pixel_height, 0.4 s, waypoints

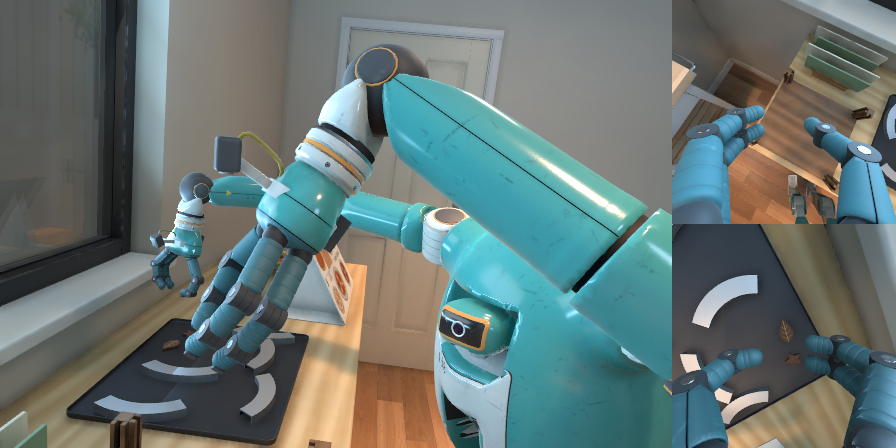R -322 357 990, -14 99 -9, -84 -7 53, 42, tips 0 -30 129, 12 28 131, -12 29 131. L -82 151 346, -50 84 -20, -35 1 94, 44, tips 0 31 146, 12 -30 146, -12 -30 146. Base. Camera 496, 2 17 99, 99 -10 0

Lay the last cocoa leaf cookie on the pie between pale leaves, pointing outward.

R170347002513474488499t500500500i500500500m500500500 L210328345500500500501t500500500i500500500m500500500 B500500500
